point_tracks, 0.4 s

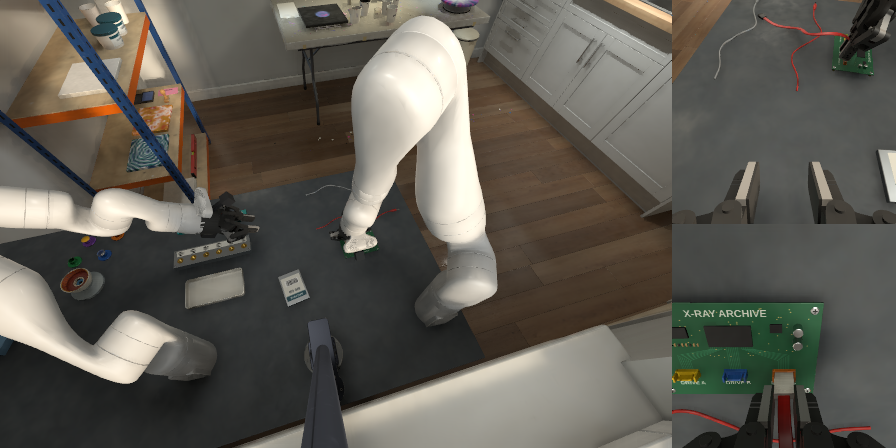R 38 40 877, -7 28 96, -96 22 -14, 13. L -255 -2 788, 67 7 74, 46 75 -48, 34. Camera 812, 0 -53 -85
0: (351.7, 225.3, 0.762)
1: (351.6, 234.1, 0.880)
2: (341.9, 236.4, 0.875)
10: (205.4, 219.0, 0.698)
11: (250.3, 229.4, 0.775)
12: (244.8, 215.6, 0.801)

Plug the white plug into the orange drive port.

0: (351.7, 225.0, 0.762)
1: (354.1, 233.3, 0.880)
2: (339.4, 236.9, 0.873)
10: (205.5, 219.0, 0.699)
11: (250.4, 229.3, 0.775)
12: (244.8, 215.6, 0.801)
